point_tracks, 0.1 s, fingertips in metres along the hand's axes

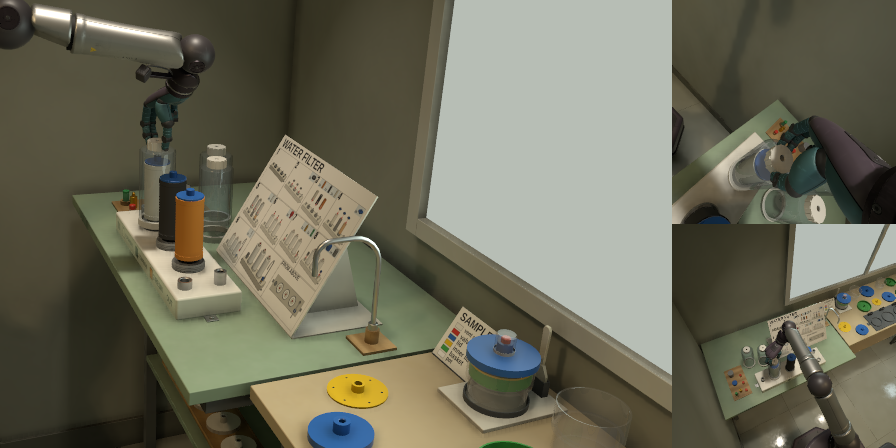R -381 -177 1813, -8 93 35, -66 -32 68, 33, tips 14 22 124, 24 71 126, 6 70 125, -10 40 61, -21 39 56. Base. Camera 744, 8 -93 -35
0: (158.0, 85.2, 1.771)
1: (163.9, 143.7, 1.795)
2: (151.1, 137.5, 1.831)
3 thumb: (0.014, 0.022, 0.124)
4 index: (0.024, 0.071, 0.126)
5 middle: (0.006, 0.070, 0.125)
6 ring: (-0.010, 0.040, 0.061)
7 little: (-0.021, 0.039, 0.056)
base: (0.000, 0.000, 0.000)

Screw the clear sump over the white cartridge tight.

0: (158.2, 85.2, 1.770)
1: (157.1, 143.0, 1.794)
2: (157.9, 138.2, 1.829)
3 thumb: (0.017, 0.048, 0.117)
4 index: (0.022, 0.055, 0.122)
5 middle: (0.006, 0.056, 0.120)
6 ring: (-0.010, 0.040, 0.058)
7 little: (-0.020, 0.040, 0.055)
